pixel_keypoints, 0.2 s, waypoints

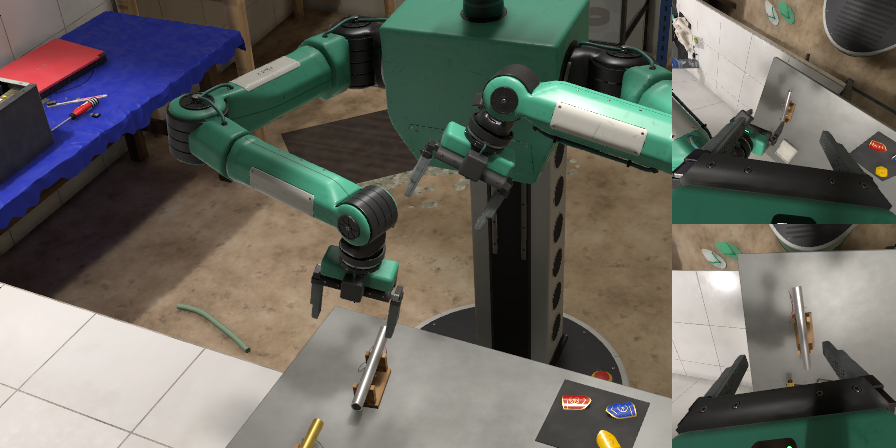R 27 149 1618, -8 78 62, 95 24 -18, 110. L 169 -30 1580, -39 76 52, 90 43 5, 110. Camera 1210, -11 -80 -59

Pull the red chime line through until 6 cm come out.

R506526499465602500546628496 L646377500648498500570442500
